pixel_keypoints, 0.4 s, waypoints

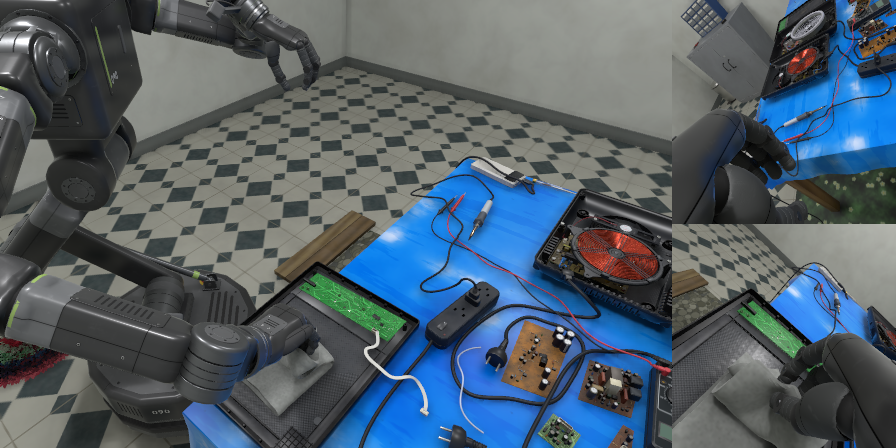R -82 203 704, 11 63 76, 49 -70 51, 0, tips 20 54 122, 21 72 125, 3 51 127, -13 57 121, -27 60 109. L -84 -294 905, 17 80 58, -96 -1 29, 28, tips 15 -25 124, 21 -68 125, 4 -68 125, -12 -69 122, -28 -71 109. Camera 667, 0 -78 -63

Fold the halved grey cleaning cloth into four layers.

R427646497443701501450685500t498507496i500496499m501493496r500501500l500501500 L446199500449291500470288500t500500500m500499500r500500500l500500501
